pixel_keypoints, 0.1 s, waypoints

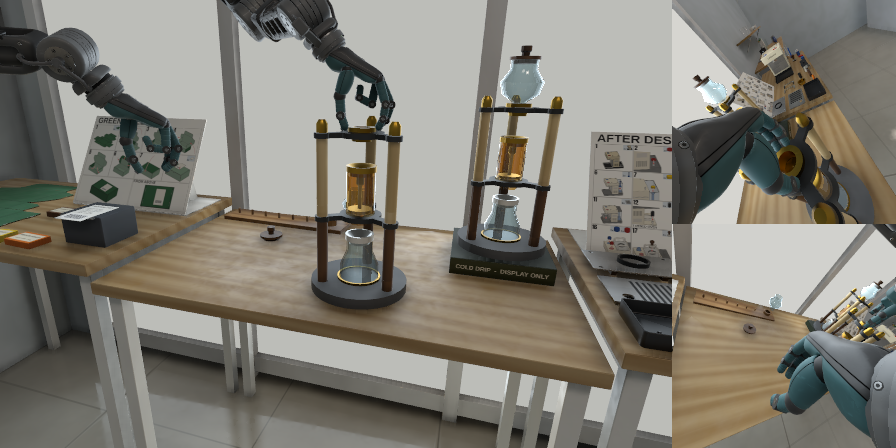R -357 -114 808, 0 95 32, 85 -17 51, 33, tips 15 23 124, 23 71 126, 6 71 126, -10 40 66. L 50 -188 777, 2 96 29, -100 1 5, 48, tips 15 -14 124, 24 -77 125, 6 -77 126, -10 -43 56. Base. Camera 1146, 1 -95 -32

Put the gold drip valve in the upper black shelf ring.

R308315500302413500331409500t500500500i500500500m500500500r500500499 L525245499507348500546347499t500501500i500498500m500498500r500501501 B500500500
